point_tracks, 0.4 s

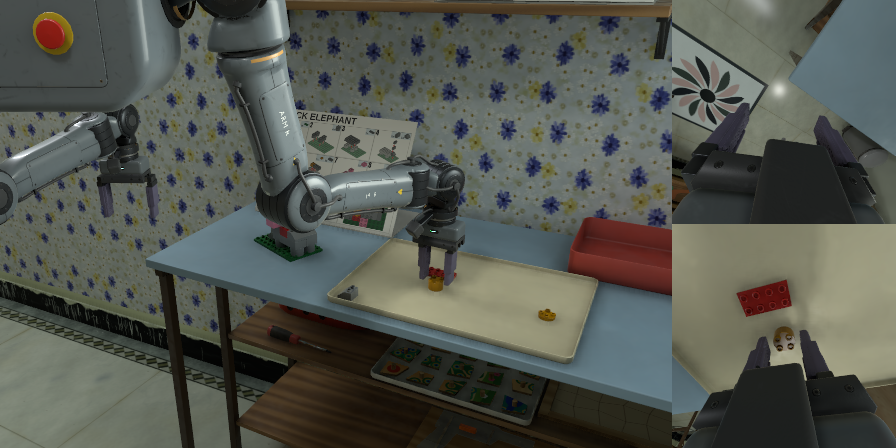R 210 106 1288, 1 92 38, 85 19 -49, 44. L -460 -30 1388, 1 92 38, 100 2 -8, 94. Base. Camera 626, -1 -92 -38
0: (438.5, 220.6, 1.242)
1: (421.3, 270.4, 1.304)
2: (450.0, 277.5, 1.272)
10: (122.8, 158.4, 1.343)
11: (155.1, 210.2, 1.384)
12: (105.9, 209.3, 1.393)
base: (0.000, 0.000, 0.000)

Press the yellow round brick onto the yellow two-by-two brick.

0: (438.2, 226.1, 1.246)
1: (421.1, 275.4, 1.307)
2: (449.7, 282.6, 1.276)
10: (122.8, 158.4, 1.343)
11: (155.1, 210.3, 1.384)
12: (105.9, 209.4, 1.393)
